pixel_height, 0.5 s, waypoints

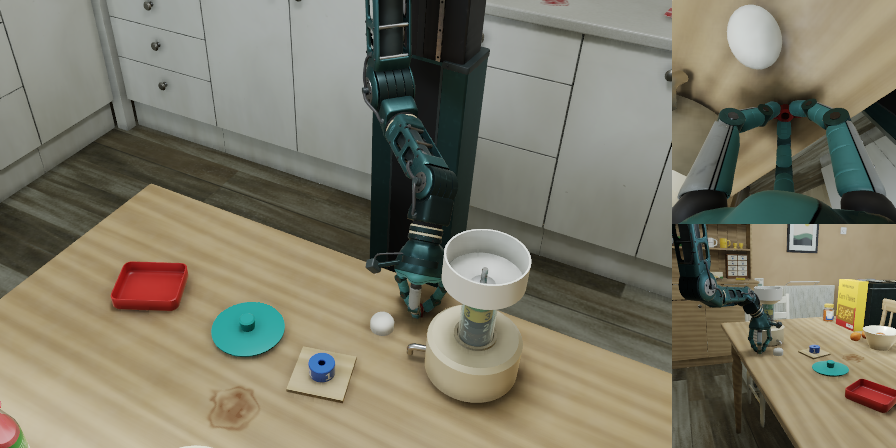R 142 992 982, 0 100 0, 31 0 95, 14, tips 0 -14 153, 14 8 153, -14 8 153. Camera 1009, -1 63 78, 100 1 0

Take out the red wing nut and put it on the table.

R417304019500501500505t500498500i503501500m499501500
